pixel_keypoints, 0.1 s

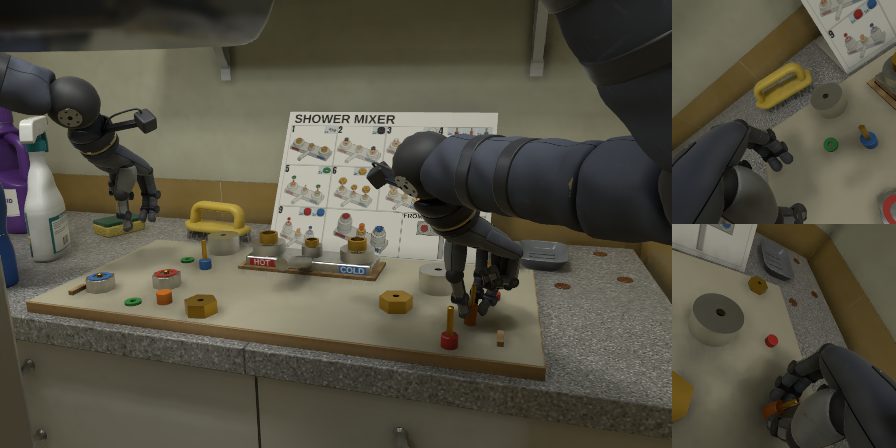R 177 104 717, 2 97 26, 82 -16 55, 11, tips 15 32 124, 24 58 125, 6 57 126, -10 40 66, -21 39 60. L -333 -10 926, 1 97 26, -21 26 -94, 43, tips 15 -18 125, 23 -76 126, 6 -76 125, -10 -40 66, -21 -39 59. Camera 335, -1 -97 -26

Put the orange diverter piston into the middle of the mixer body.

R638470499628607503638601495t501513497i499492499m500499498r500500498l500501498 Lt500500500i500500500m500500500r500500501l499500500
